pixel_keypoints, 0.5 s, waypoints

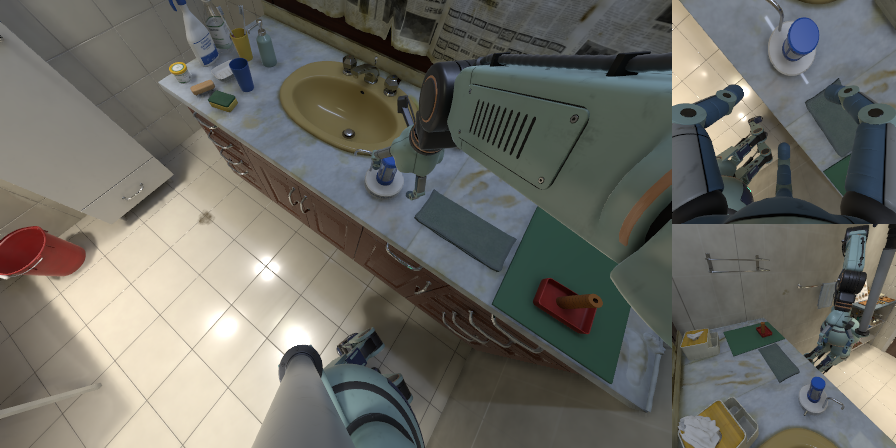R 151 -123 515, 2 11 99, 98 21 -4, 99, tips 0 -58 147, 50 29 147, -50 29 146. Camera 671, 0 -38 -92

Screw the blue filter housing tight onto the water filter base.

done
